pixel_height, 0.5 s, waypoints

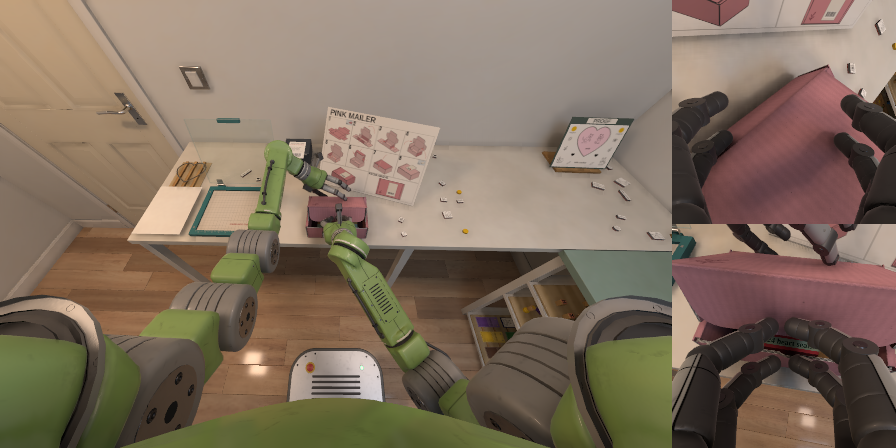R -1 616 423, -12 64 76, 99 0 15, 4, tips 19 -11 147, 18 8 145, -18 11 146, -18 -11 147. L -1 622 567, 67 74 9, 65 -52 -55, 91, tips 19 54 147, 18 -54 147, -18 -54 146, -18 54 146. Base. Head 0 56. Camera 722, 0 83 57, 100 0 0

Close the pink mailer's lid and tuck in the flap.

R335227086500500500506i500506503m500500500r500500500 L335194094507509510499t500500500i500500500m500501500r500499500 B499500500 E498501
